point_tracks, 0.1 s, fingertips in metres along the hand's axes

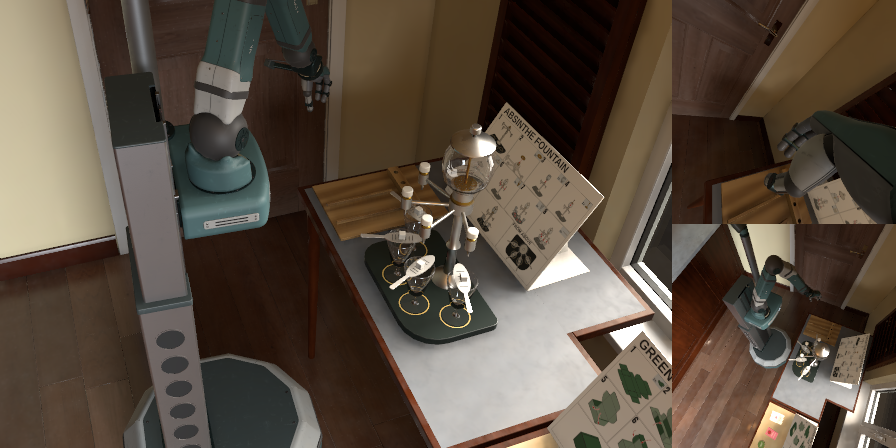R -54 -314 1988, -3 74 68, 44 -60 67, 37, tips 15 21 124, 21 73 125, 4 73 126. Base. Camera 1415, 4 -74 -67
0: (314.8, 59.2, 1.907)
1: (308.8, 105.9, 1.969)
2: (319.1, 94.9, 2.008)
3 thumb: (0.015, 0.021, 0.124)
4 index: (0.021, 0.073, 0.125)
5 middle: (0.004, 0.073, 0.126)
base: (0.000, 0.000, 0.000)

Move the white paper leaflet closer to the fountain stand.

0: (315.0, 59.2, 1.908)
1: (309.0, 105.9, 1.970)
2: (319.3, 95.0, 2.008)
4 index: (0.020, 0.074, 0.125)
base: (-0.045, 0.000, 0.000)
